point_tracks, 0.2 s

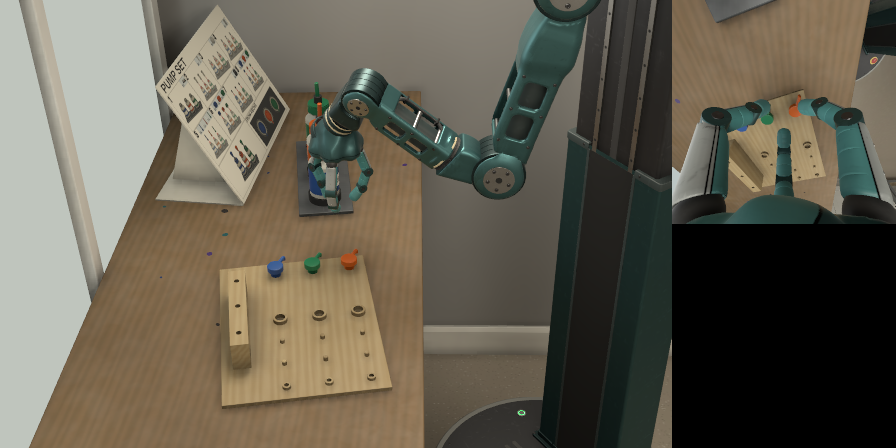R 5 -51 1792, 5 82 57, 74 36 -58, 39, tips 0 -28 153, 24 14 153, -24 14 153. Base. Camera 1094, -5 -83 -56
0: (335.0, 137.9, 1.724)
1: (326.2, 189.7, 1.809)
2: (349.9, 200.6, 1.775)
3: (0.000, -0.028, 0.153)
4: (0.024, 0.014, 0.153)
5: (-0.024, 0.014, 0.153)
base: (0.000, 0.000, 0.000)

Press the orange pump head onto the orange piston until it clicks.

0: (340.5, 162.1, 1.710)
1: (331.2, 213.9, 1.794)
2: (356.3, 224.4, 1.761)
4: (0.025, 0.014, 0.153)
